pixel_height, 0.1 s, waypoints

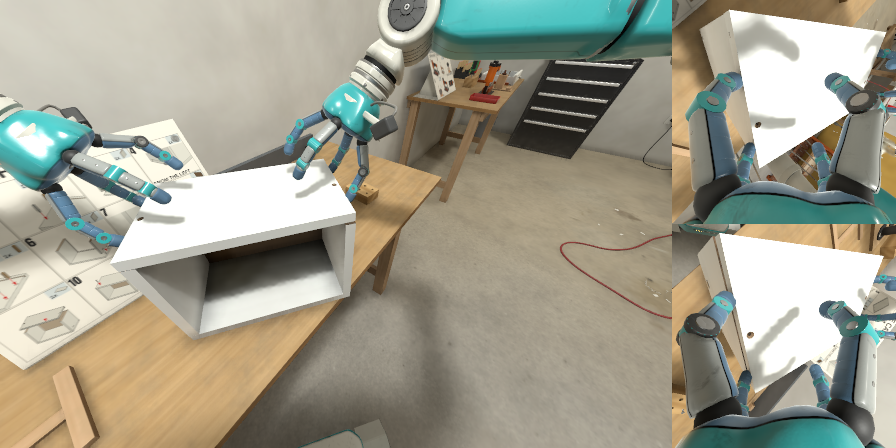R -31 177 326, -56 81 -19, -76 -41 50, 111, tips 0 -68 122, 56 0 124, 0 57 124, -69 0 121. L -258 181 252, 57 80 18, 32 -42 85, 109, tips 0 61 123, 62 0 124, 0 -62 123, -62 0 123. Base. Head -15 42. Camera 428, 0 67 74, 100 0 0

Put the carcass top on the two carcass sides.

R312172250500501504487t500508502i503500500m500503500r507500502 L154197247502500499485t500501500i496500501m500524502r500500500 B500500500 E501500
